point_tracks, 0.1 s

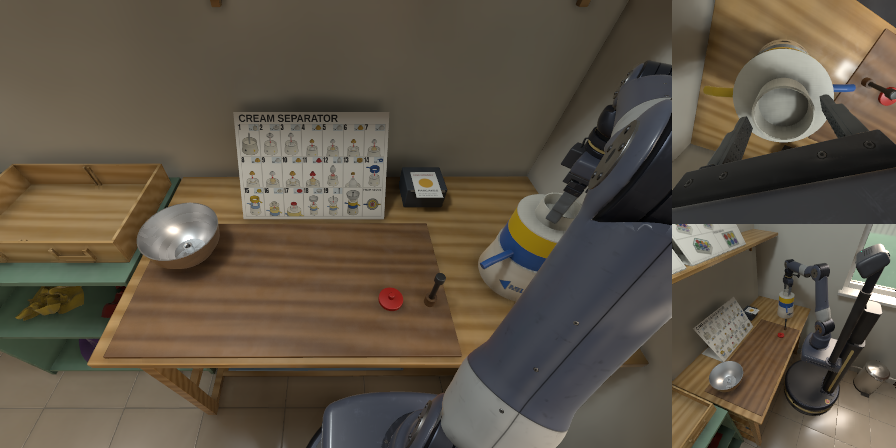R 450 -40 606, -1 67 75, -74 50 -45, 88. Base. Head 0 48. Camera 680, 0 -67 -74
0: (604.1, 151.5, 0.517)
1: (574.6, 190.4, 0.631)
2: (552.4, 216.3, 0.582)
base: (0.000, 0.000, 0.000)
head: (0.003, 0.837)

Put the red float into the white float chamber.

0: (614.6, 132.6, 0.489)
1: (581.0, 177.7, 0.601)
2: (560.1, 201.8, 0.556)
head: (0.004, 0.837)
